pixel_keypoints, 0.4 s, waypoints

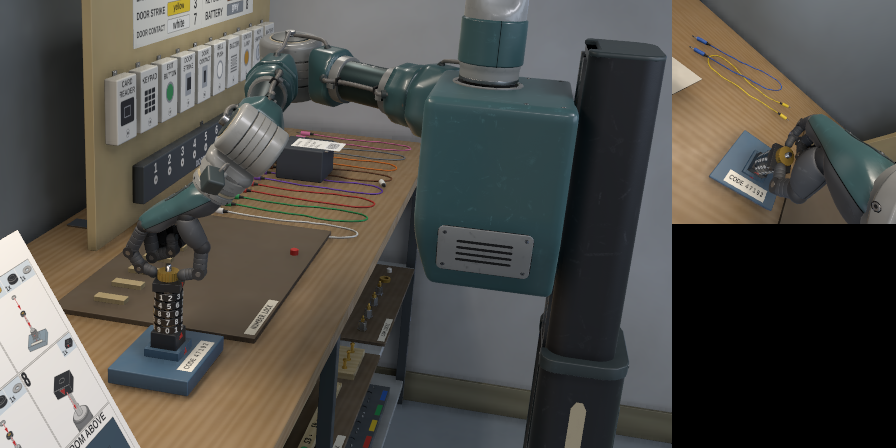R -219 74 1226, -5 95 32, -98 -10 16, 16, tips 19 26 107, 17 68 107, 6 45 62, -10 42 56, -22 42 51. Base. Camera 605, 6 -94 -32

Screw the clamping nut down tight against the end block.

R334449499347576510319584487t499498500i499501500m500499506r500498505l500500504 B500500500
